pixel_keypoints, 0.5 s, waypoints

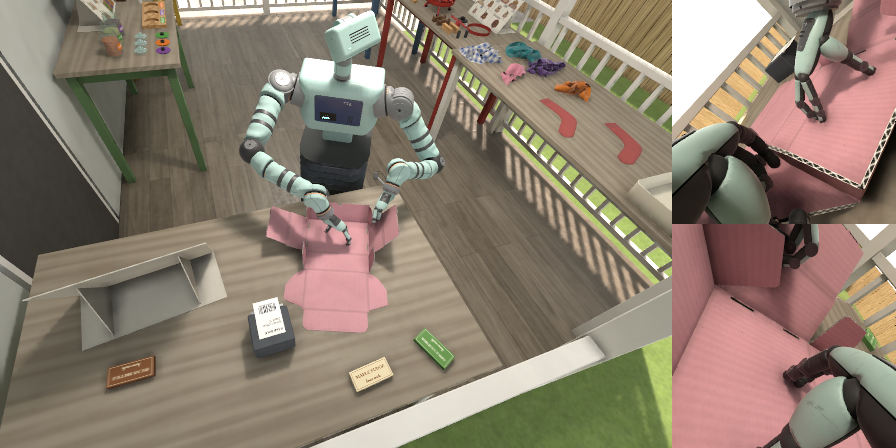R 5 47 1262, -7 62 78, 86 44 -27, 81, tips 12 -9 104, 17 87 105, 2 90 104. L 155 -18 1273, -16 75 64, 38 -55 74, 28, tips 13 -11 90, 13 -67 91, 5 -36 62. Base. Camera 1839, 7 -61 -79

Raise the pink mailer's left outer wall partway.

R503490505489509505511527507t500500500i500501500m501499501 L549459505543492504540500512t500498499i500500500m500499501 B500500500
